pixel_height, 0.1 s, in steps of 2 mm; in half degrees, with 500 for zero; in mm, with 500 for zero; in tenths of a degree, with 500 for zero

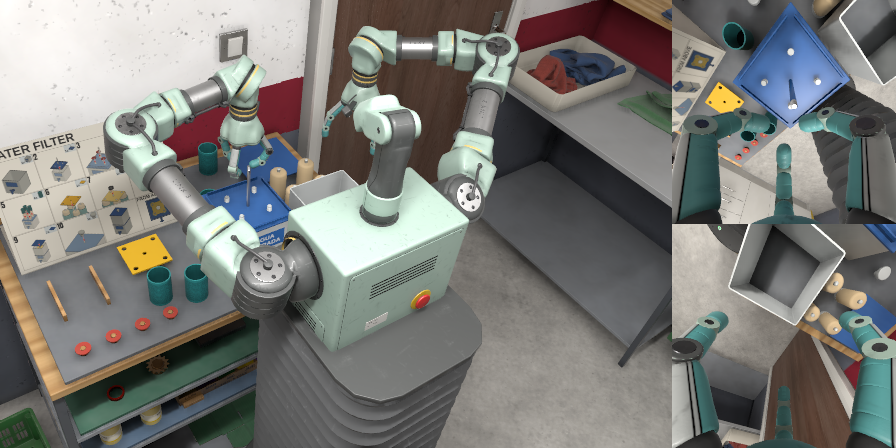R 153 953 1347, -1 100 0, -58 0 82, 134, tips 0 -75 146, 65 37 147, -65 37 147. L -114 962 1183, -2 100 1, 95 1 31, 36, tips 0 26 133, 22 -13 132, -22 -13 133. Base. Camera 2065, 7 68 73, 99 -11 0

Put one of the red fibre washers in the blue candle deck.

R354132556500500500501t500500501i500500500m500500500 L223188536499505499508t500503500i504498500m496498500 B500500500
